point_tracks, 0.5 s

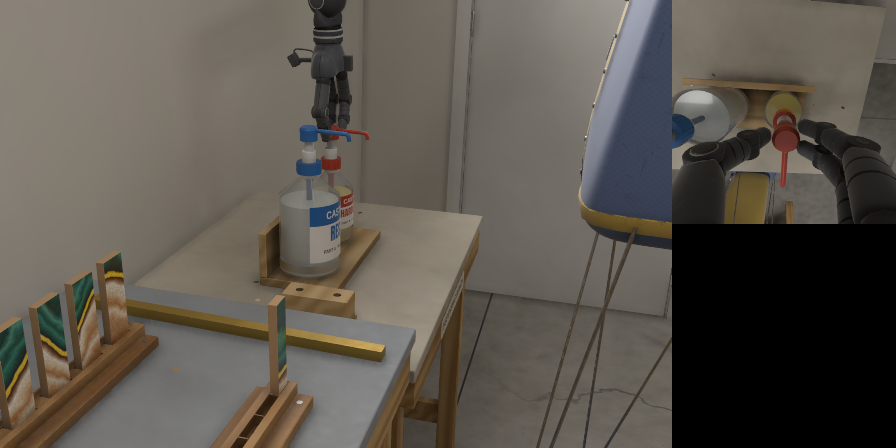R -12 -201 1661, 2 93 37, 31 -36 88, 33, tips 0 -28 175, 15 27 178, -15 28 178. Base. Camera 667, 0 -93 -36
0: (328.0, 69.8, 1.616)
1: (325.3, 130.4, 1.638)
2: (333.3, 123.9, 1.684)
3: (0.000, -0.028, 0.175)
4: (0.015, 0.027, 0.178)
5: (-0.015, 0.028, 0.178)
base: (0.000, 0.000, 0.000)

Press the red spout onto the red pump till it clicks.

0: (329.1, 58.3, 1.607)
1: (325.2, 120.4, 1.621)
2: (335.6, 112.2, 1.682)
3: (0.000, -0.037, 0.176)
4: (0.015, 0.036, 0.178)
5: (-0.015, 0.036, 0.178)
